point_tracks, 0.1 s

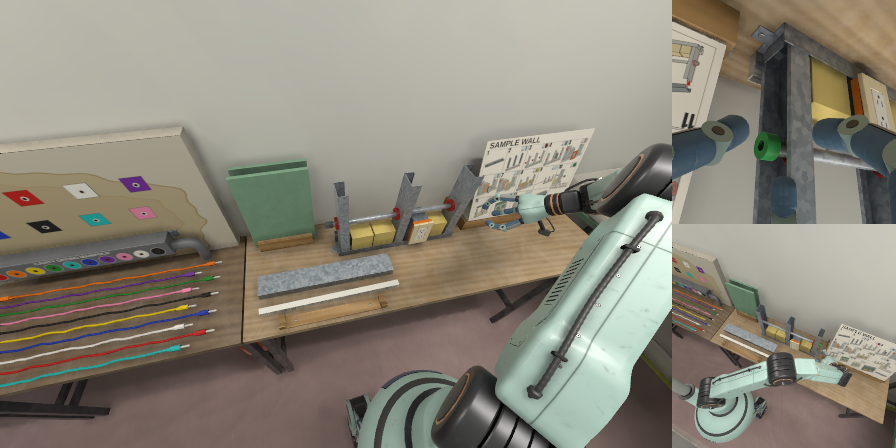R 510 -33 781, -51 12 85, -84 11 -52, 44, tips 0 -33 146, 25 15 146, -25 14 146. Base. Head -12 50. Camera 759, 0 -64 -77
0: (534.7, 206.4, 0.679)
1: (494.8, 212.2, 0.798)
2: (484.9, 213.9, 0.765)
3: (0.000, -0.033, 0.146)
4: (0.025, 0.015, 0.146)
5: (-0.025, 0.014, 0.146)
base: (0.000, 0.000, 0.000)
head: (-0.208, 0.874)

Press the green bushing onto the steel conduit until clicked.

0: (530.3, 202.9, 0.691)
1: (491.4, 209.4, 0.810)
2: (481.5, 211.0, 0.775)
3: (0.000, -0.031, 0.147)
4: (0.027, 0.015, 0.146)
5: (-0.027, 0.016, 0.147)
